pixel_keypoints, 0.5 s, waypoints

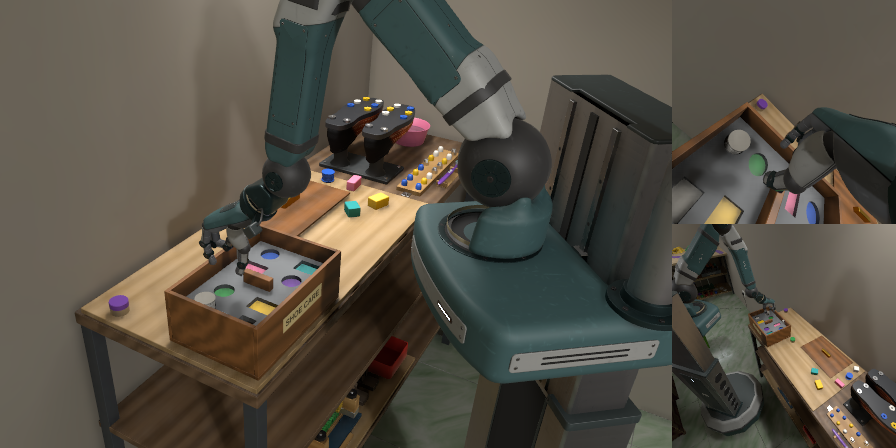R -196 70 1121, -6 84 53, -89 -29 36, 27, tips 15 18 124, 15 76 125, 7 43 71. Base. Camera 774, 4 -87 -50

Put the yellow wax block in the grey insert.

R449419617463498620445483625t500500500i500500500m499501503 B500500500
